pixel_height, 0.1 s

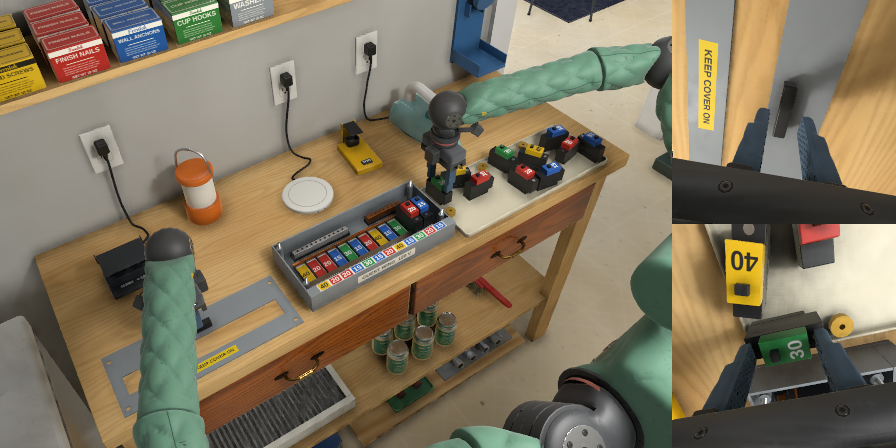R 227 998 1112, 0 100 0, 53 0 -85, 56. L -331 1013 719, 0 100 0, -53 0 85, 28. Base. Camera 1066, -2 72 70, 100 3 0

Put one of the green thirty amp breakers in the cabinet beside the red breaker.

R439180063500500500500 L193316054 B500500500
